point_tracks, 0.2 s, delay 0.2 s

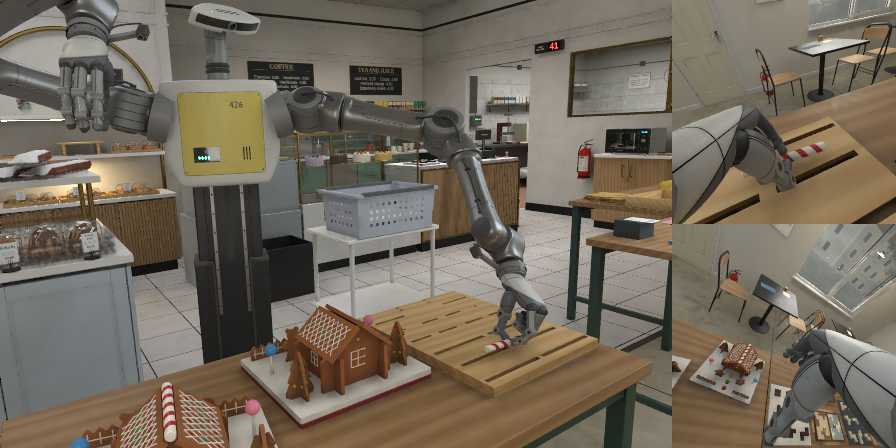R -387 -165 805, 3 98 19, 23 18 -96, 104, tips 9 -10 133, 25 112 135, 7 113 135, -11 113 131. L 364 248 1030, -33 94 -4, -51 -14 85, 1, tips 18 -39 122, 19 -63 123, 7 -48 70, -11 -45 62. Base. Camera 1298, -4 -98 -19
0: (89.7, 45.1, 0.783)
1: (107.1, 122.7, 0.864)
2: (89.8, 121.2, 0.746)
3: (0.009, -0.010, 0.133)
4: (0.025, 0.112, 0.135)
5: (0.007, 0.113, 0.135)
6: (-0.011, 0.113, 0.131)
10: (526.5, 287.1, 1.035)
11: (504.7, 339.8, 1.038)
12: (512.6, 343.2, 1.021)
13: (0.018, -0.039, 0.122)
14: (0.019, -0.063, 0.123)
15: (0.007, -0.048, 0.070)
16: (-0.011, -0.045, 0.062)
base: (0.000, 0.000, 0.000)

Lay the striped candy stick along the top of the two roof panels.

0: (89.3, 45.1, 0.783)
1: (106.8, 122.7, 0.865)
2: (89.5, 121.1, 0.746)
10: (497.8, 263.0, 0.998)
11: (471.5, 314.7, 1.018)
12: (476.1, 318.2, 0.999)
13: (0.018, -0.043, 0.120)
14: (0.019, -0.059, 0.122)
15: (0.007, -0.048, 0.069)
16: (-0.011, -0.046, 0.062)
